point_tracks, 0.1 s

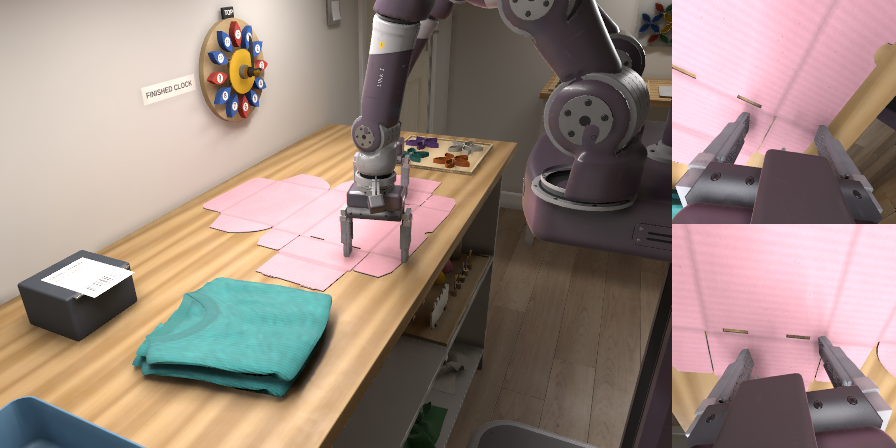R 105 -78 1254, 3 90 43, -97 -8 23, 94. L 73 49 993, 3 90 43, 97 8 -23, 94. Base. Camera 492, -3 -90 -43
0: (380.8, 138.8, 1.202)
1: (405.3, 190.7, 1.241)
2: (356.3, 187.6, 1.267)
10: (374.9, 188.8, 0.941)
11: (406.2, 252.6, 0.980)
12: (344.6, 247.0, 1.006)
base: (0.000, 0.000, 0.000)

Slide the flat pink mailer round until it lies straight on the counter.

0: (379.3, 133.7, 1.197)
1: (403.2, 186.2, 1.236)
2: (355.4, 183.2, 1.261)
10: (376.6, 181.7, 0.938)
11: (408.4, 245.8, 0.977)
12: (346.5, 240.8, 1.004)
